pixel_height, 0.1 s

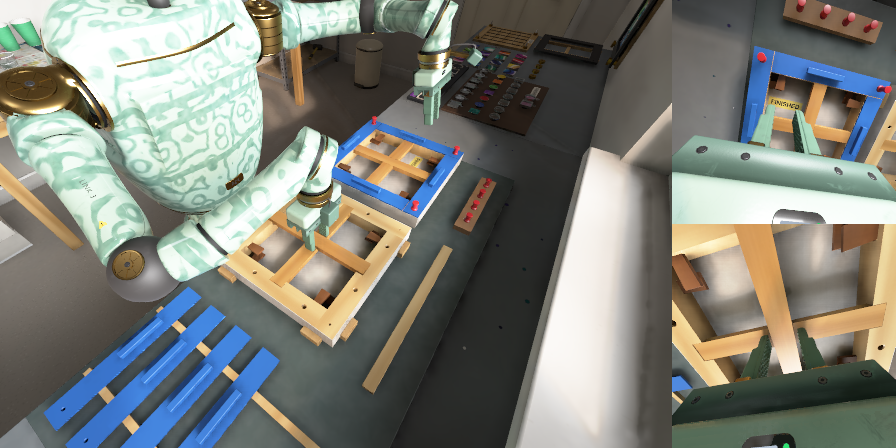R -35 502 394, 0 100 -1, 58 0 82, 38. L 246 398 703, 18 98 -12, -57 0 -82, 26. Base. Camera 562, 1 76 65, 100 -1 0

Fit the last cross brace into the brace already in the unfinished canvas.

R316235064500500500506 L430116163 B500500500
